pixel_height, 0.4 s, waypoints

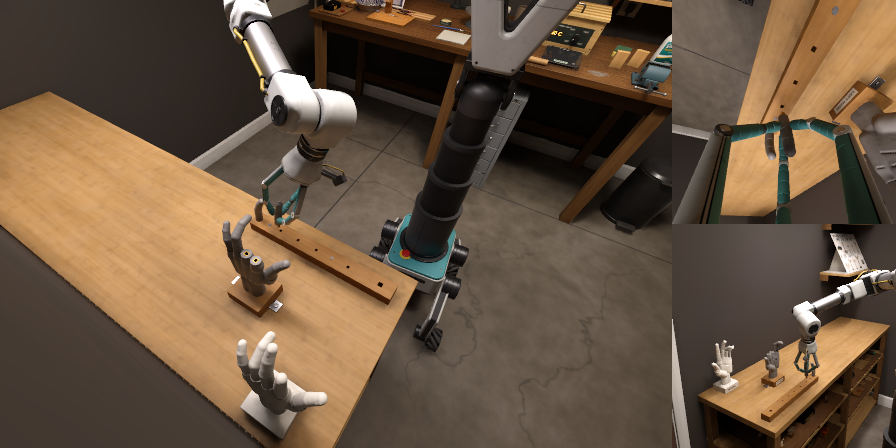R -119 560 507, -40 92 1, -56 -23 -79, 12, tips 0 -11 198, 13 8 199, -11 5 198. Base. Camera 653, 3 76 65, 100 -3 0

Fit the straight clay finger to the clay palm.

R278211107500499500488t500514495i480487491m519492492 B500500500
